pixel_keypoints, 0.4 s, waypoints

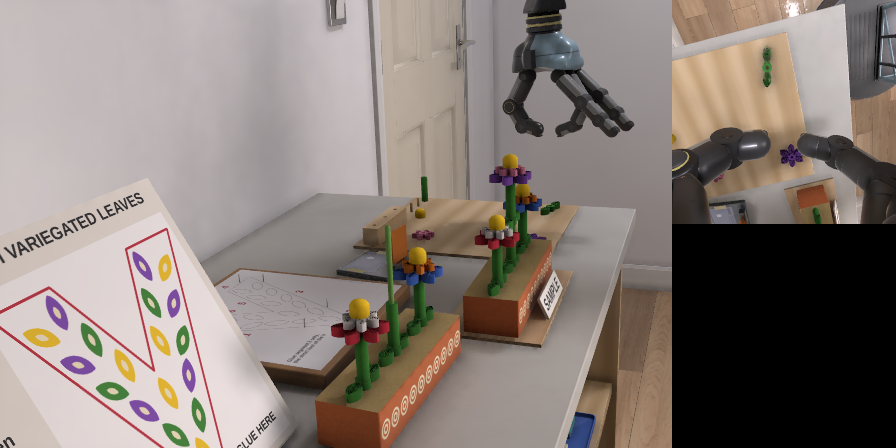R 376 -158 1392, 12 96 24, 75 7 -66, 23, tips 0 -24 158, 30 124 157, 0 22 160, -30 125 157. Camera 442, -7 -95 -29

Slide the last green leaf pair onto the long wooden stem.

R710330548702426548725428547t500500500i500500500m500500500r500500500
